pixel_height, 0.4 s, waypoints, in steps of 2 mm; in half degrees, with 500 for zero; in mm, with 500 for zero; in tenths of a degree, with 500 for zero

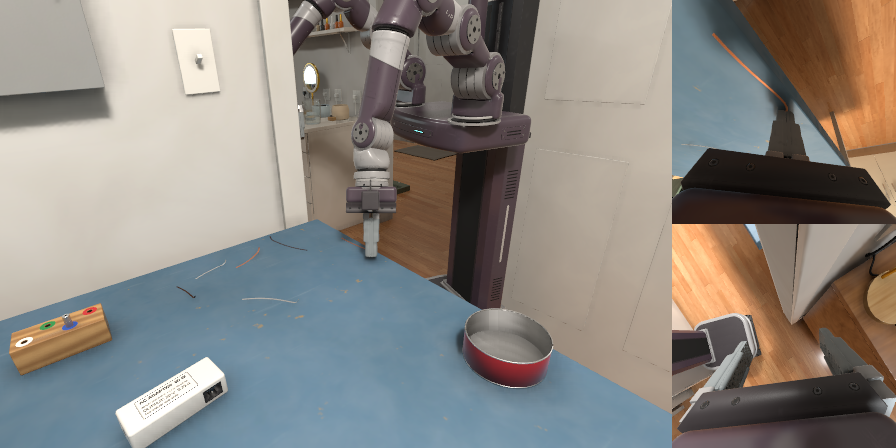R -163 208 1111, 7 91 -41, -97 -2 -22, 94. L 51 352 650, -5 93 -37, 99 0 -15, 0. Base. Camera 1148, -2 41 91, 100 5 0

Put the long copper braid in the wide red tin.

R283135470500500500500 L371250398499500500507 B500500500
